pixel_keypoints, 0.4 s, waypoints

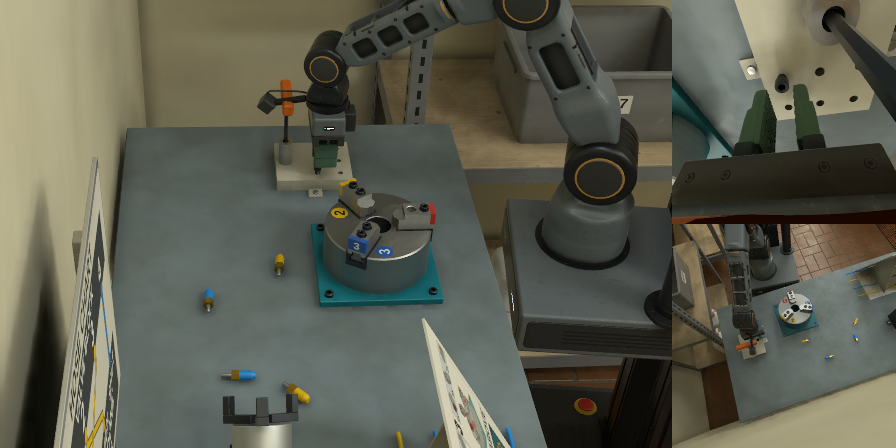R -20 -117 1904, -5 78 62, -9 -62 78, 20. Base. Camera 1162, 5 -78 -63

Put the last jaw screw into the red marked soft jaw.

R491319505489417505487397505 B500500500
